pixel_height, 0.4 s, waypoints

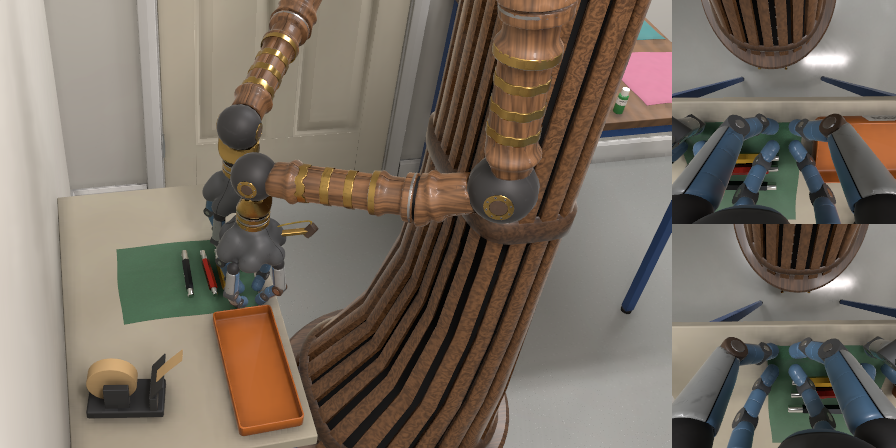R -83 1195 1262, 0 100 0, -51 0 -86, 28, tips 0 -24 178, 24 0 178, 0 24 178, -24 0 178. L -45 1195 1124, 0 100 0, 87 0 -50, 27, tips 0 23 179, 24 0 178, 0 -23 178, -24 0 178. Base. Camera 1213, 7 67 74, 99 -10 0

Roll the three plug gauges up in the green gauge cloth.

R235240014500500500493t500504501i496500501m500496501r504500501 L249292014500500500493t500496500i496500500m500504500r504500500 B500500500
